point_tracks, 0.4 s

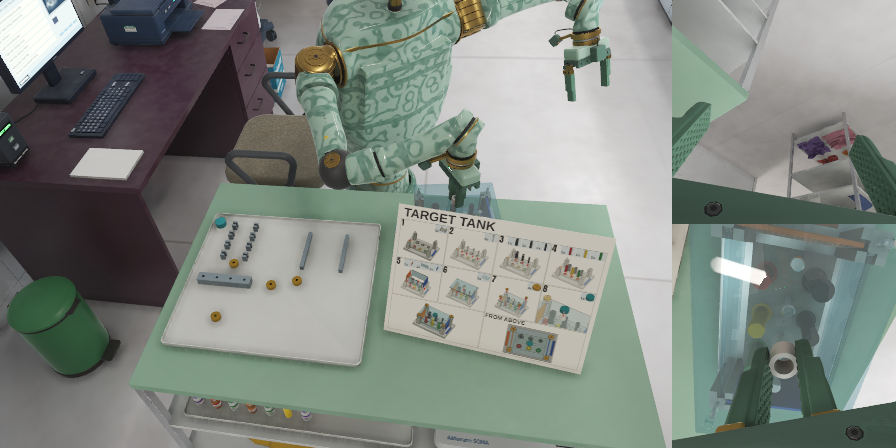R 295 -62 1293, 9 68 73, -35 -67 66, 19. L 666 -356 1391, 26 86 43, 87 -40 29, 110. Base. Camera 1056, -8 -68 -73
0: (459.1, 160.3, 1.206)
1: (459.2, 202.8, 1.280)
2: (451.3, 192.7, 1.306)
10: (585.2, 42.0, 1.339)
11: (605.4, 80.1, 1.410)
12: (569.4, 96.3, 1.372)
base: (0.000, 0.000, 0.000)

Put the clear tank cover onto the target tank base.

0: (458.5, 162.4, 1.211)
1: (457.1, 202.2, 1.292)
2: (453.0, 197.0, 1.305)
10: (585.2, 42.0, 1.339)
11: (605.4, 80.0, 1.410)
12: (569.4, 96.3, 1.372)
